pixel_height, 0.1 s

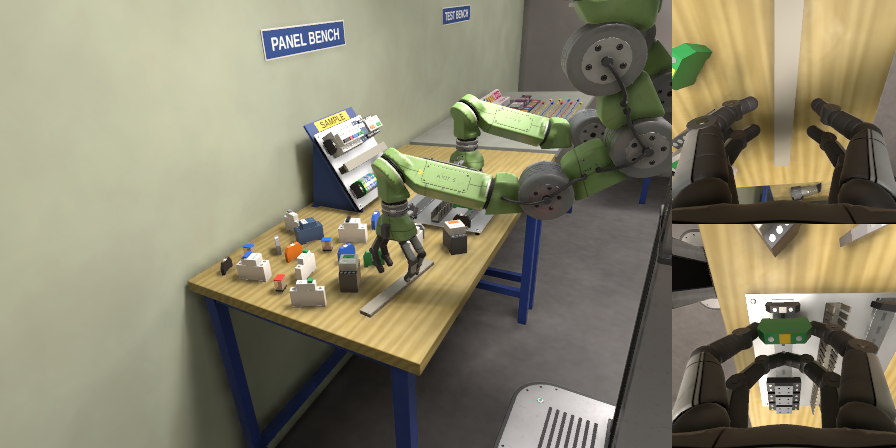R 332 518 1203, -1 100 0, -84 0 54, 48, tips 18 -31 146, 18 33 146, -18 5 139, -18 -5 139. L 93 560 909, 0 100 -1, 75 -1 -66, 59, tips 18 38 147, 18 -37 147, -18 -37 147, -18 37 147. Base. Camera 614, -4 42 90, 99 10 0

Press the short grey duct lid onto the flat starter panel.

R464197095501501500485t500547475i500436457m500468476r500532476 L398268053501500500501t500500500i500500500m500500500r500500500 B500500500
